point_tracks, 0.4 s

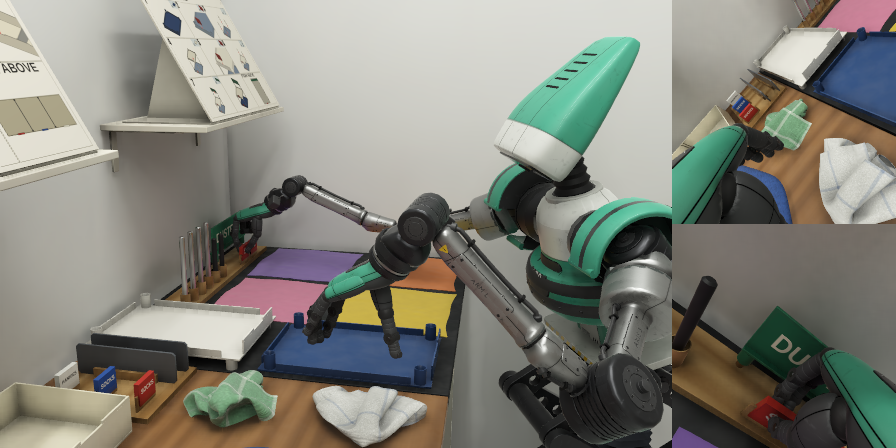R -245 62 1790, -19 94 29, -95 -25 17, 4, tips 15 36 124, 23 55 125, 7 55 125, -10 40 59, -21 39 54. L 32 165 953, 1 97 26, 84 13 -52, 96, tips 15 12 123, 21 -106 124, 4 -106 125, -13 -107 122, -28 -104 102. Base. Camera 556, 0 -97 -25
0: (249.8, 203.7, 1.755)
1: (247.0, 247.5, 1.788)
2: (238.5, 245.2, 1.792)
3: (0.015, 0.036, 0.124)
4: (0.023, 0.055, 0.125)
5: (0.007, 0.055, 0.125)
6: (-0.010, 0.040, 0.059)
7: (-0.021, 0.039, 0.054)
10: (357.2, 258.8, 0.923)
11: (393.7, 348.8, 0.923)
12: (323.3, 330.8, 0.984)
13: (0.015, 0.012, 0.123)
14: (0.021, -0.106, 0.124)
15: (0.004, -0.106, 0.125)
16: (-0.013, -0.107, 0.122)
17: (-0.028, -0.104, 0.102)
base: (0.000, 0.000, 0.000)

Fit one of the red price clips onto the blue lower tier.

0: (249.8, 193.5, 1.747)
1: (246.2, 237.5, 1.781)
2: (239.2, 235.6, 1.784)
3: (0.017, 0.052, 0.119)
4: (0.022, 0.048, 0.122)
5: (0.006, 0.046, 0.121)
6: (-0.011, 0.041, 0.057)
7: (-0.021, 0.040, 0.052)
10: (357.2, 258.9, 0.923)
11: (393.6, 348.9, 0.923)
12: (323.2, 330.9, 0.984)
